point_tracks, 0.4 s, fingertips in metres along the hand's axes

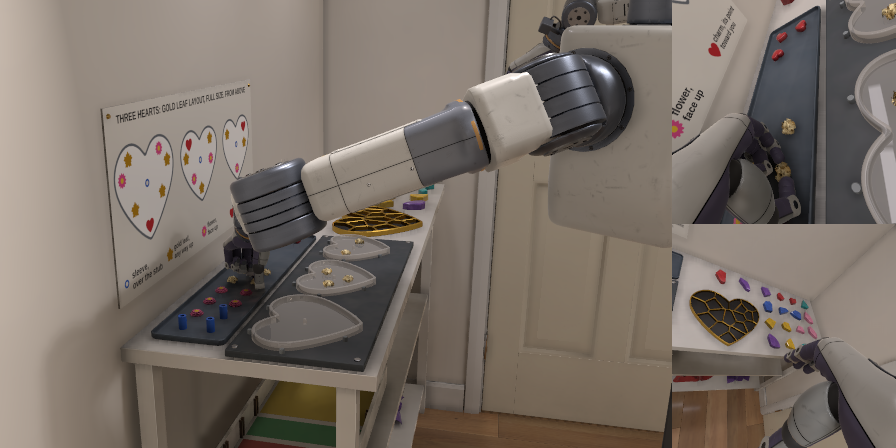R 417 -266 1521, -1 96 28, -70 -20 68, 96, tips 15 -12 123, 21 106 124, 4 106 125, -13 107 122, -28 104 102. L -151 118 1291, 0 96 27, 30 26 -92, 7, tips 17 -31 106, 18 -62 107, 7 -43 74, -10 -40 66, -21 -39 59. Base. Camera 456, 0 -96 -27
0: (526.7, 48.0, 1.488)
1: (546.0, 105.8, 1.481)
2: (499.6, 101.6, 1.560)
3 thumb: (0.015, -0.012, 0.123)
4 index: (0.021, 0.106, 0.124)
5 middle: (0.004, 0.106, 0.125)
6 ring: (-0.013, 0.107, 0.122)
7 little: (-0.028, 0.104, 0.102)
10: (253.2, 224.2, 1.258)
11: (256.4, 287.7, 1.279)
12: (253.7, 282.9, 1.303)
13 thumb: (0.017, -0.031, 0.106)
14 index: (0.018, -0.062, 0.107)
15 middle: (0.007, -0.043, 0.074)
16 ring: (-0.010, -0.040, 0.066)
17 little: (-0.021, -0.039, 0.059)
base: (0.000, 0.000, 0.000)

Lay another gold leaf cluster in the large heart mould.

0: (526.5, 48.0, 1.488)
1: (545.9, 105.7, 1.481)
2: (499.4, 101.6, 1.560)
10: (253.0, 214.7, 1.251)
11: (256.5, 278.5, 1.273)
12: (253.5, 274.1, 1.295)
13 thumb: (0.017, -0.032, 0.106)
14 index: (0.018, -0.061, 0.107)
15 middle: (0.007, -0.043, 0.072)
16 ring: (-0.010, -0.041, 0.063)
17 little: (-0.021, -0.039, 0.057)
